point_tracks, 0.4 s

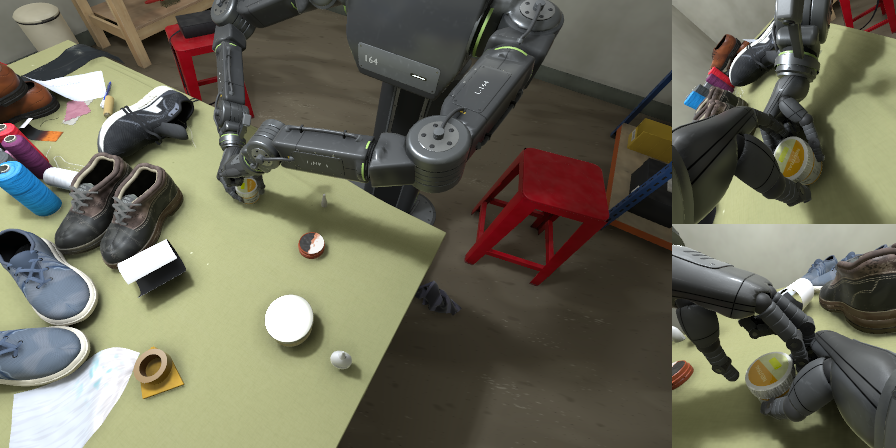R -222 -79 775, 58 79 16, -69 59 -42, 27, tips 13 10 105, 13 62 105, 5 38 53, -8 36 47, -19 35 43. L -212 -94 749, -5 56 83, 91 37 -19, 66, tips 12 -1 104, 20 -77 106, 8 -81 105, -8 -33 56, -18 -33 50. Camera 624, 4 -56 -83
0: (213.9, 150.8, 0.756)
1: (252.9, 186.0, 0.785)
2: (237.5, 196.6, 0.765)
3: (0.013, 0.010, 0.105)
4: (0.013, 0.062, 0.105)
5: (0.005, 0.038, 0.053)
6: (-0.008, 0.036, 0.047)
7: (-0.019, 0.035, 0.043)
10: (235.7, 145.3, 0.650)
11: (261.7, 189.9, 0.741)
12: (231.2, 177.4, 0.757)
13: (0.012, -0.001, 0.104)
14: (0.020, -0.077, 0.106)
15: (0.008, -0.081, 0.105)
16: (-0.008, -0.033, 0.056)
17: (-0.018, -0.033, 0.050)

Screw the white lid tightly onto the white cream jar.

0: (215.2, 150.8, 0.755)
1: (251.3, 188.1, 0.781)
2: (240.7, 195.1, 0.768)
3: (0.016, 0.048, 0.093)
4: (0.018, 0.027, 0.091)
6: (-0.008, 0.035, 0.047)
7: (-0.018, 0.035, 0.043)
10: (234.5, 145.8, 0.649)
11: (256.7, 188.5, 0.742)
12: (234.5, 179.8, 0.754)
13: (0.012, -0.014, 0.104)
14: (0.020, -0.065, 0.105)
15: (0.005, -0.067, 0.105)
16: (-0.008, -0.034, 0.055)
17: (-0.018, -0.033, 0.049)
